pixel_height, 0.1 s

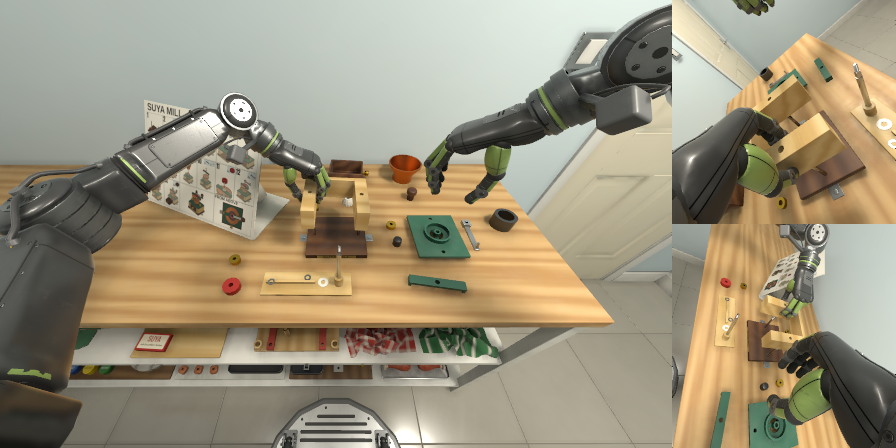R 195 239 307, 0 100 0, -85 0 52, 39, tips 16 21 124, 21 74 125, 4 76 125, -12 76 122, -28 78 109. L -62 358 437, 11 99 0, -99 11 0, 24, tips 15 -27 124, 24 -66 125, 6 -66 125, -10 -43 56, -22 -42 51. Base. Head 0 46. Camera 500, 0 72 70, 100 0 0

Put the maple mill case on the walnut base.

R454191254500496500467t502527492i500483496m500490498r500499500l500499500 L309196144500500499485t503478493i498514495m500512495r500500500l501501501 B500500500 E500500
